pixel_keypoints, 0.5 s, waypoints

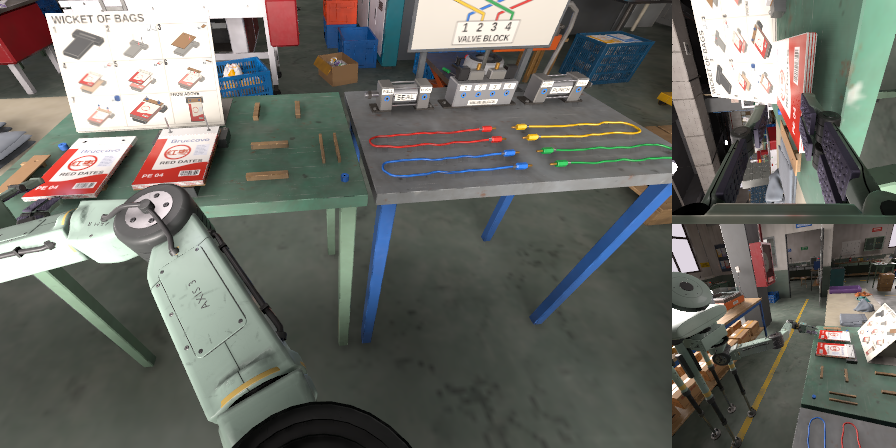R -596 -59 616, -8 -55 83, 2 83 55, 34. Base. Camera 449, 0 -70 -71

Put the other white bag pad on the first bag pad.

R171510550210443542223477541 B500500500
